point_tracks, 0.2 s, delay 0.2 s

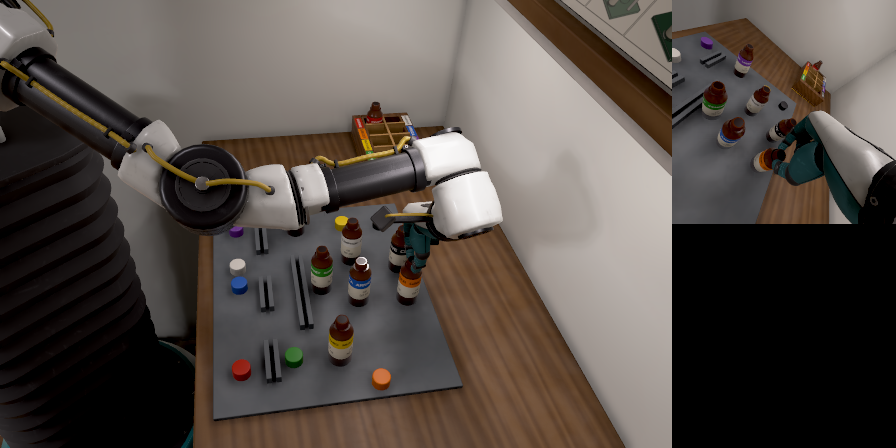R 125 55 885, -4 74 67, -15 -67 73, 7, tips 15 30 124, 16 60 126, 7 44 66, -10 40 59, -21 39 53. Base. Camera 735, 3 -74 -67
0: (423.2, 199.9, 0.805)
1: (414.6, 263.2, 0.875)
2: (410.3, 251.4, 0.895)
3: (0.015, 0.030, 0.124)
4: (0.016, 0.060, 0.126)
5: (0.007, 0.044, 0.066)
6: (-0.010, 0.040, 0.059)
7: (-0.021, 0.039, 0.053)
base: (0.000, 0.000, 0.000)

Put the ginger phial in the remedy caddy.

0: (424.8, 189.9, 0.793)
1: (415.8, 253.4, 0.866)
2: (412.7, 244.5, 0.881)
3: (0.016, 0.043, 0.121)
4: (0.018, 0.048, 0.122)
5: (0.007, 0.045, 0.063)
6: (-0.010, 0.042, 0.056)
7: (-0.021, 0.040, 0.051)
